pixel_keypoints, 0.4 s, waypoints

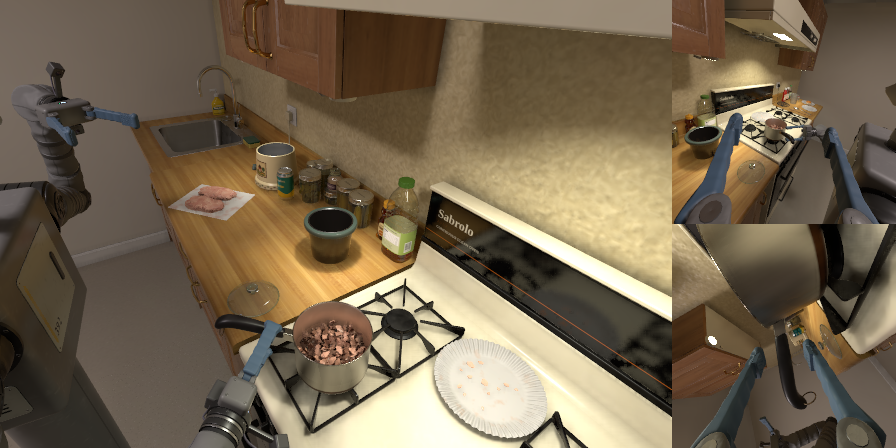R -135 229 689, 21 -48 85, -33 79 52, 60. L -498 -206 763, 87 34 -36, -49 45 -74, 124. Camera 704, 2 -84 -55

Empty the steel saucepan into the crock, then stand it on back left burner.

R413727555443633548434670546
